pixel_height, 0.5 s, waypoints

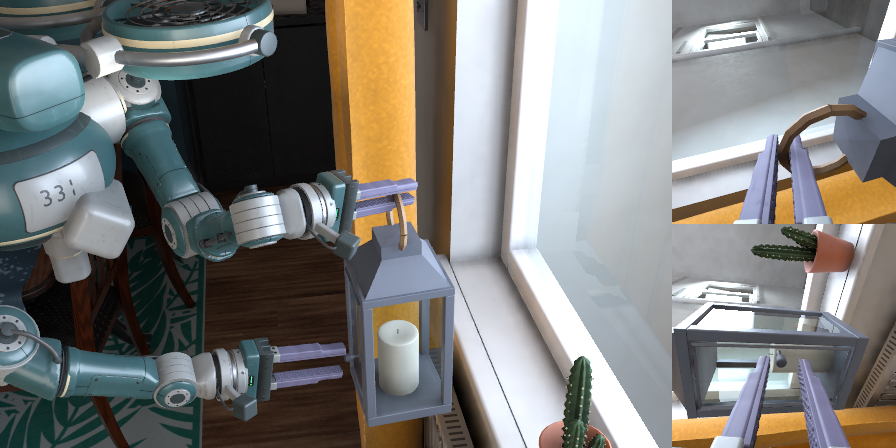R -39 738 869, 93 18 32, -17 98 -6, 29. L 69 507 938, 82 17 55, -19 98 -3, 10. Camera 945, -3 51 86, 100 5 0

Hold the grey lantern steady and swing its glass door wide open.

R345359204500500500500 L405190440500500500490
